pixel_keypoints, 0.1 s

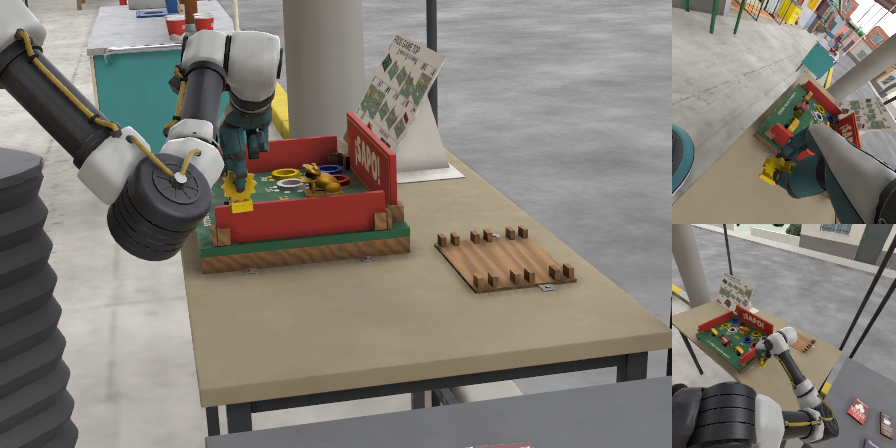R -147 -66 1521, 4 95 31, -29 -29 91, 5, tips 15 38 124, 23 57 126, 7 57 125, -10 42 56, -22 41 51. Base. Camera 600, -4 -95 -31

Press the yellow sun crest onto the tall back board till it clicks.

R396316501403436502401431499t502519492i498489496m499490495r500500500l501499501 B539511499
